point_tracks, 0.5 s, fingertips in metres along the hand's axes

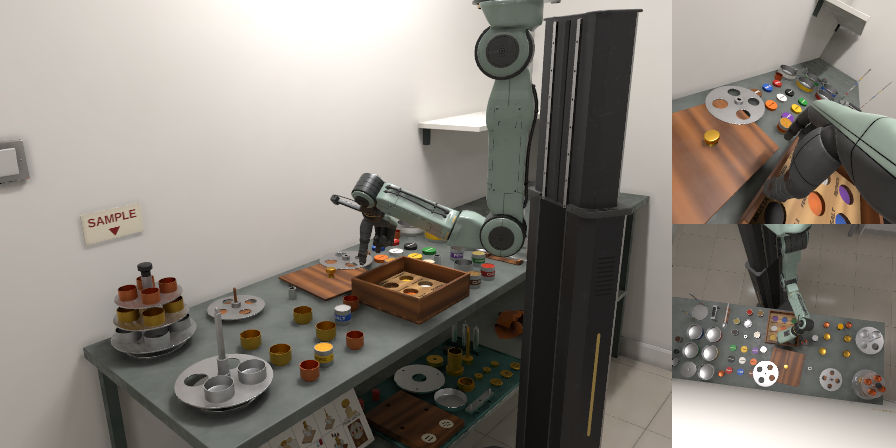R 101 84 1613, -12 91 39, 51 -28 81, 51, tips 19 8 149, 19 104 150, 8 52 90, -14 48 80. Camera 657, -4 -96 -28
0: (376.2, 213.8, 1.566)
1: (364.3, 256.2, 1.584)
2: (375.6, 248.1, 1.642)
3 thumb: (0.019, 0.008, 0.149)
4 index: (0.019, 0.104, 0.150)
5 middle: (0.008, 0.052, 0.090)
6 ring: (-0.014, 0.048, 0.080)

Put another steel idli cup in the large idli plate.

0: (410.8, 205.9, 1.613)
1: (399.8, 247.1, 1.637)
2: (416.2, 241.0, 1.680)
